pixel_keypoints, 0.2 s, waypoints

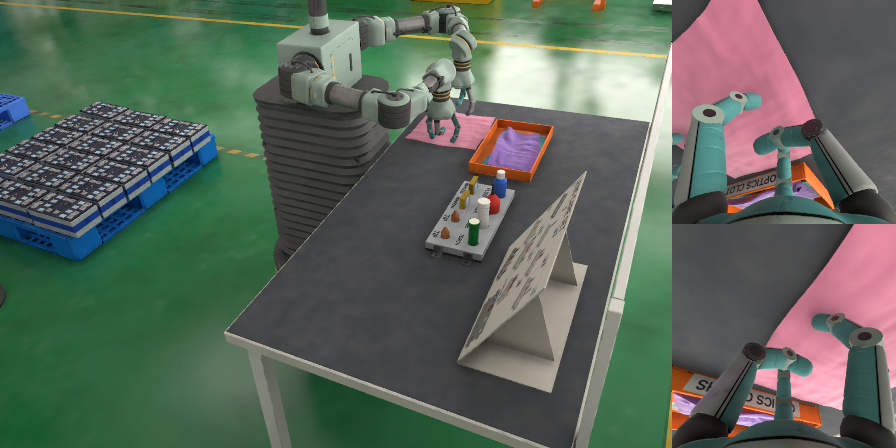R 357 -287 2024, 11 81 58, 47 -56 69, 54, tips 0 23 113, 38 22 147, -33 19 150. L 449 -420 2160, 8 81 58, 46 -54 70, 53, tips 0 -25 111, 32 -19 147, -35 -21 146. Base. Camera 990, -9 -81 -58

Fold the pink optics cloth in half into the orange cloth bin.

R603327501599381504605369499t500500501i500500500m511494500 L623279500t500500499i500500500m500500500 B500500500
